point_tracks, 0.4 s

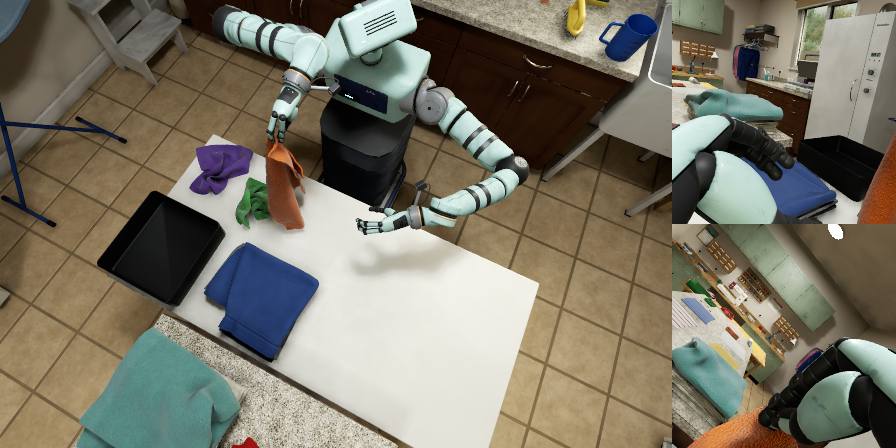R -130 -195 873, -27 75 61, -40 49 -78, 0, tips 10 39 103, 17 35 103, 2 45 107. L 82 -22 1032, -75 -24 62, 61 -61 50, 45, tips 13 -11 105, 18 -68 106, 3 -68 105. Base. Camera 2014, 1 -37 -93
0: (288.7, 87.8, 0.800)
1: (280.6, 136.7, 0.880)
2: (276.1, 139.4, 0.865)
3: (0.010, 0.039, 0.103)
4: (0.017, 0.035, 0.103)
5: (0.002, 0.045, 0.107)
10: (403.1, 225.4, 0.957)
11: (372.0, 207.8, 1.048)
12: (358.3, 222.1, 1.015)
13: (0.013, -0.011, 0.105)
14: (0.018, -0.068, 0.106)
15: (0.003, -0.068, 0.105)
base: (0.000, 0.000, 0.000)

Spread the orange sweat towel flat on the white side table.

0: (293.9, 91.9, 0.795)
1: (280.6, 138.1, 0.878)
2: (274.9, 140.0, 0.863)
3: (0.018, 0.072, 0.081)
4: (0.014, 0.016, 0.090)
5: (0.005, 0.026, 0.096)
10: (403.5, 223.1, 0.960)
11: (369.3, 202.9, 1.038)
12: (357.6, 220.3, 1.011)
